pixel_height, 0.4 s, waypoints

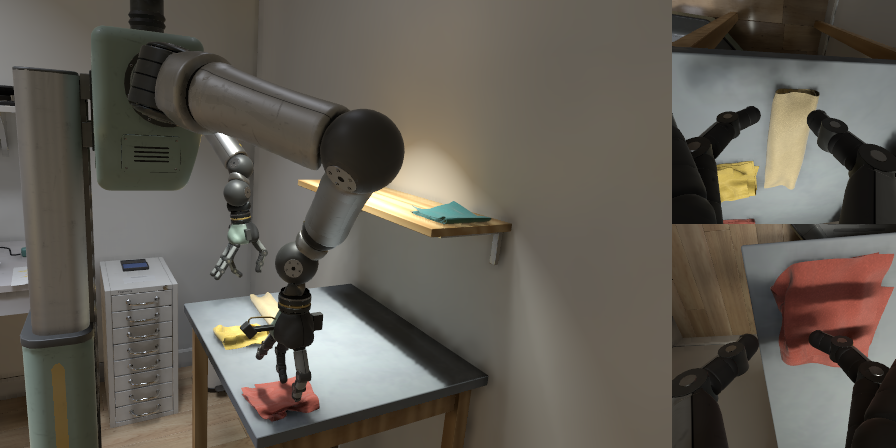R -52 492 806, 0 100 -2, -48 2 88, 44, tips 0 -32 145, 23 103 129, 0 30 146, -23 102 129. L -230 467 1364, 17 99 -1, 86 -15 48, 40, tips 0 30 145, 23 -100 132, 0 -28 147, -23 -100 131. Base. Camera 560, 2 22 98, 100 -7 0

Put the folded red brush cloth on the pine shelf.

R289402025499499498501t500500500i500500500m500500500r500500500 L248269093500500500499t500500500i500497497m500500500r500497497 B500500500
